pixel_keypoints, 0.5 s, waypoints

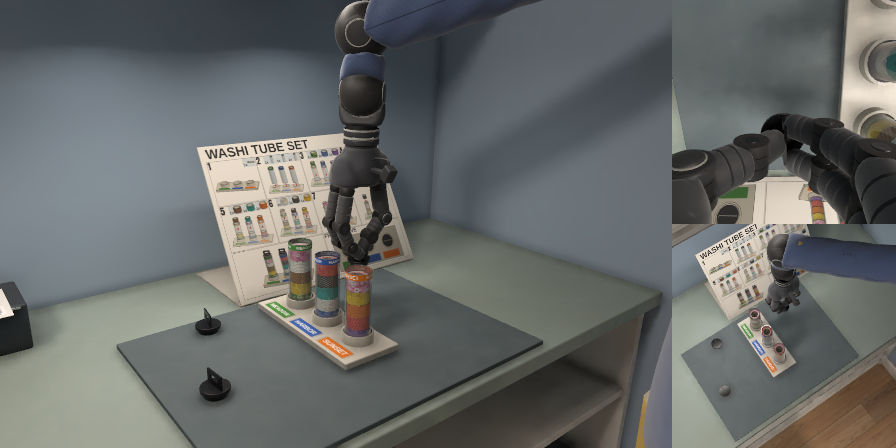R 40 37 1012, -1 95 30, -85 15 -51, 0, tips 0 -9 176, 15 9 178, -15 11 178. Base. Camera 442, 1 -96 -29

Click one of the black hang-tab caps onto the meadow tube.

R479370438484475441475478439t500512494i500489496m500490496 B500500500
